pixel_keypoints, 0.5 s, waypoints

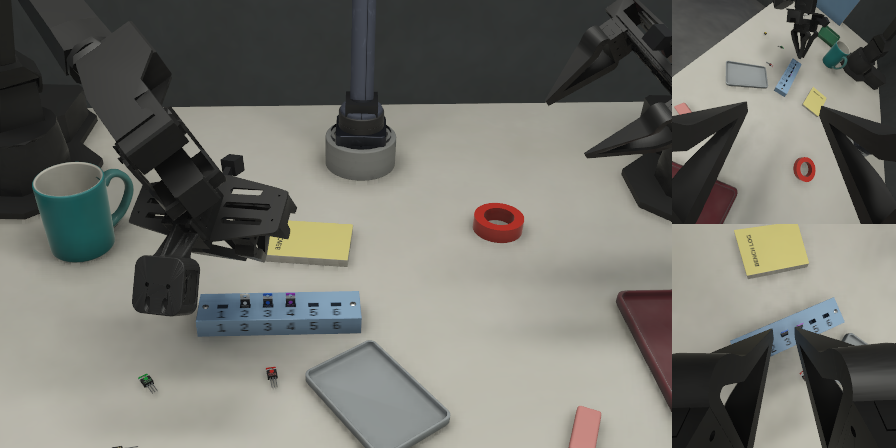R -85 31 758, 29 48 83, 93 6 -36, 20. L 220 -92 689, -79 55 27, -37 -78 51, 66. Camera 1333, 0 -82 -57

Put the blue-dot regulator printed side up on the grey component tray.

R417501511411586508450581528 L856227500715300500765399500
